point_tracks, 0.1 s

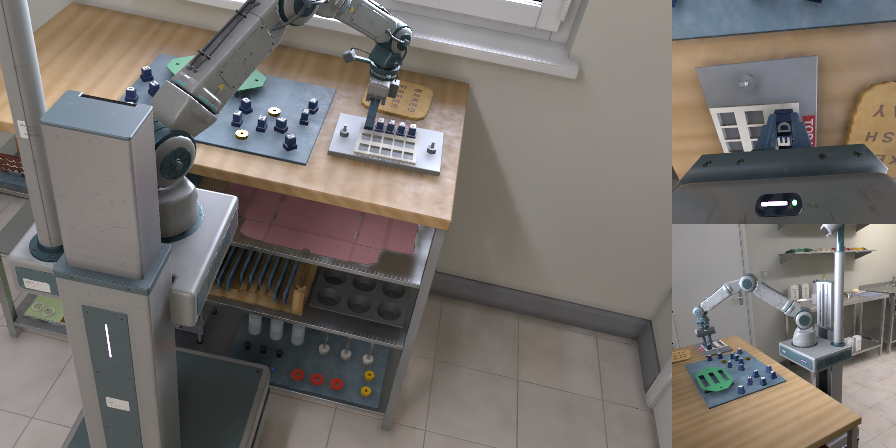R 86 -259 1739, -19 77 61, 16 -59 79, 20. Base. Camera 971, 11 -75 -65
0: (381.1, 74.6, 1.666)
1: (368.7, 122.0, 1.723)
2: (370.7, 114.4, 1.755)
base: (0.000, 0.000, 0.000)

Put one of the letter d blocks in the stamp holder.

0: (376.4, 76.7, 1.663)
1: (367.9, 121.8, 1.733)
2: (368.9, 117.6, 1.748)
